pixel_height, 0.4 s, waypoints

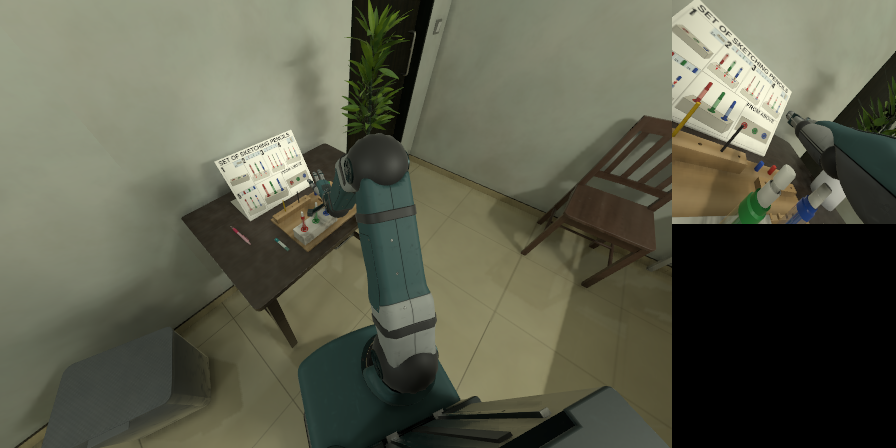R -65 622 697, -17 88 45, -19 -47 86, 29, tips 55 104 74, 27 143 97, 4 153 102. Base. Camera 728, 0 75 66, 100 0 0

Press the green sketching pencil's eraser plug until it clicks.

R309203102501490500499t501500499i500500500m500500500 B500500500
